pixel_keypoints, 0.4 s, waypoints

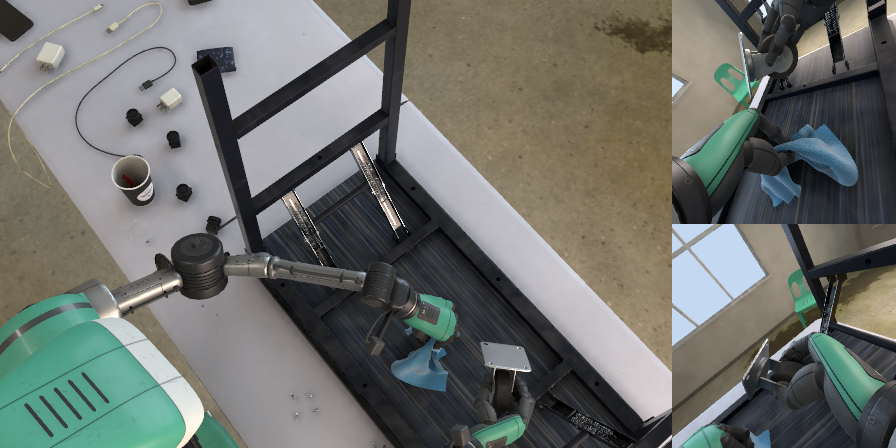R 295 280 1434, 12 -70 71, 99 10 -6, 32, tips 15 22 124, 20 69 125, 4 69 125, -12 69 122, -28 65 109. L 189 225 1556, 10 43 90, -95 -22 21, 0, tips 15 -36 125, 21 -51 126, 3 -50 125, -13 -48 122, -27 -49 109. Camera 2340, -2 -41 -91

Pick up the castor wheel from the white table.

R667824499654733499675736500t505547478i500474490m501486495r500493498l500500500 L604657515598684514608688514t507452469i497529484m502513493r500501499l500500500
